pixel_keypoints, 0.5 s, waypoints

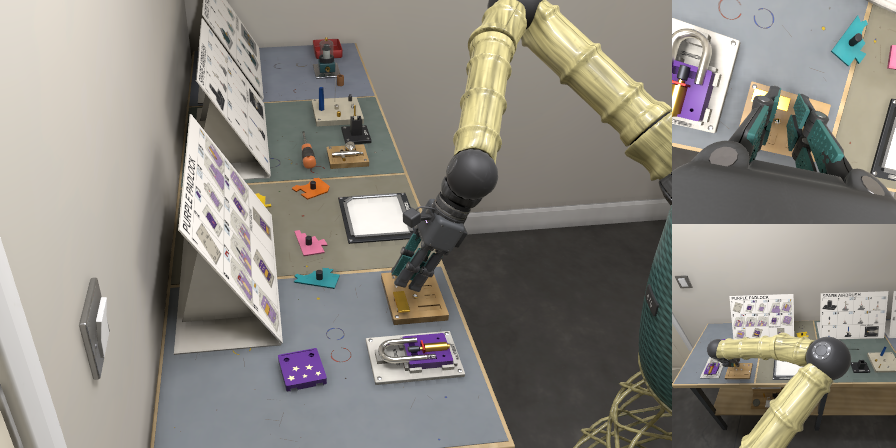R 136 95 1393, -43 78 46, -12 -55 82, 21. Base. Camera 930, -1 -83 -56

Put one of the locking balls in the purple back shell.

R602506504574590504569570504 B500500500
